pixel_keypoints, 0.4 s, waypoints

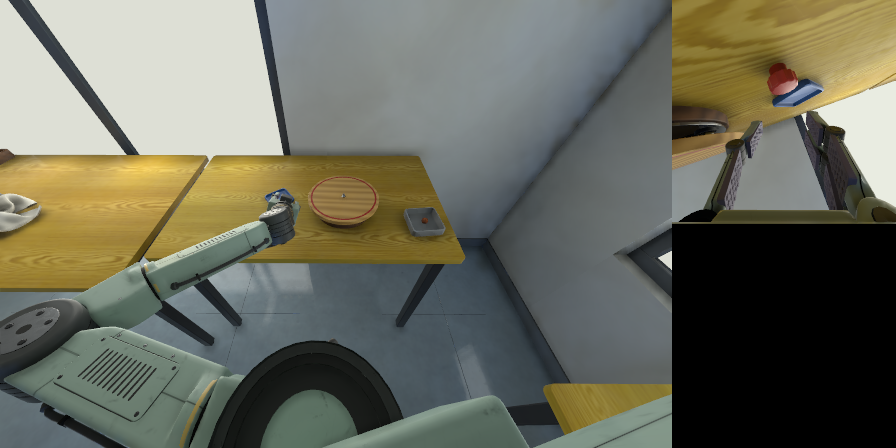R -166 -72 750, -13 -31 94, -94 -27 -21, 54. Base. Camera 581, 0 -67 -74

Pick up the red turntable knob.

R443450504457466507435465510 B500500500
